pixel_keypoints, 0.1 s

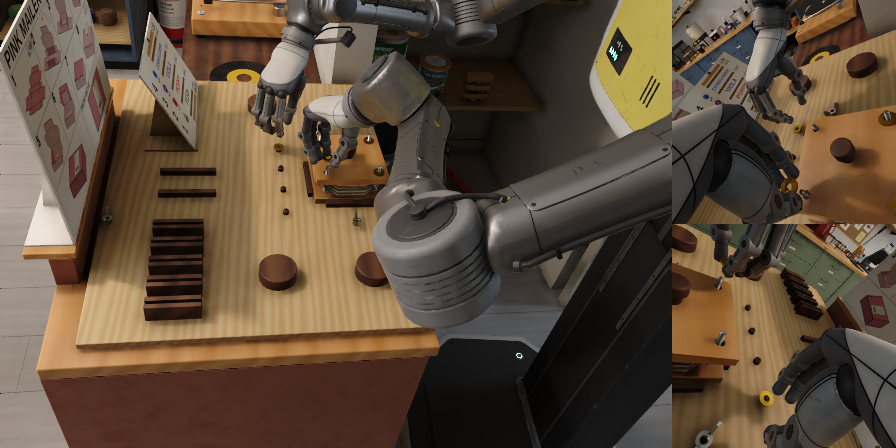R -105 -195 1164, -13 74 66, -45 55 -71, 31, tips 15 27 134, 25 74 135, 7 74 136, -11 75 131. L -12 -118 1025, -14 69 71, 67 59 -44, 13, tips 16 -34 135, 25 -63 136, 7 -63 136, -11 -56 131. Base. Camera 735, 11 -72 -69

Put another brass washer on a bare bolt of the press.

R450266500451342498440357502t500501500i500500500m500500500r500500500 L502312504495404507488394501t500492498i499505498m500503499r500499500
